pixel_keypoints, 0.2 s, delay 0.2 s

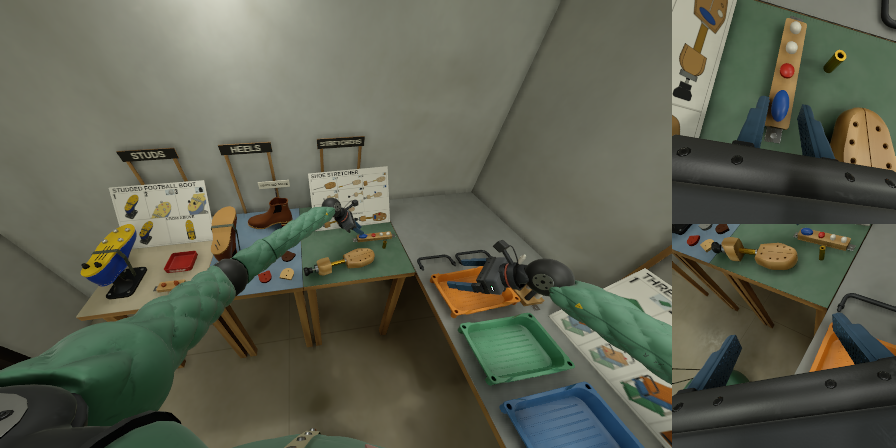R 387 155 703, -56 13 82, 68 -49 54, 104. L 118 28 1101, 66 48 57, 16 65 -74, 34. Base. Camera 824, 0 -75 -66

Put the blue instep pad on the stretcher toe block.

R666575500 L510494523526518519524507519 B500500500
